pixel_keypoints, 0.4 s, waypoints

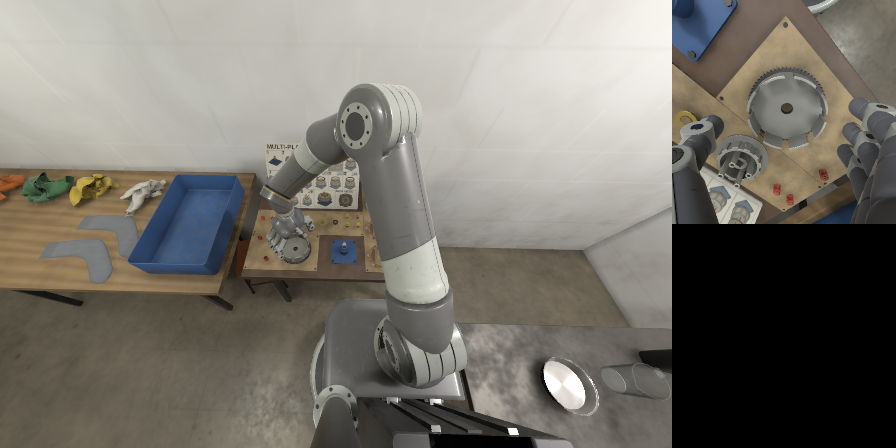R -165 59 884, 1 55 83, -76 55 -35, 135, tips 0 -80 176, 30 78 178, 0 78 178, -30 78 178. Camera 875, 0 -55 -84

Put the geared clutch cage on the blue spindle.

R451502525472508525439544521t500499500i500500500m500500500r500500500
